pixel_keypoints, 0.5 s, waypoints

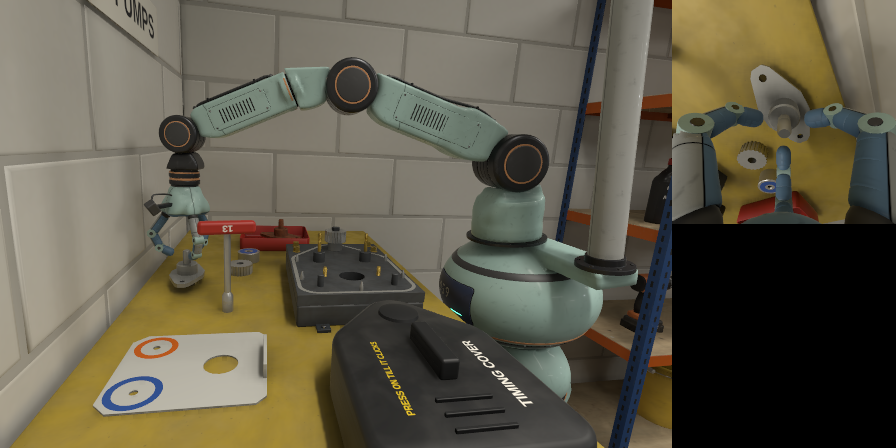R -320 66 808, -5 98 21, -66 -19 73, 50, tips 0 -33 134, 29 16 133, -29 16 134. Base. Camera 1161, 5 -98 -21

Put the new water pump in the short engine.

R350488510358576507345561512t500500500i500500500m500500500 B500500500
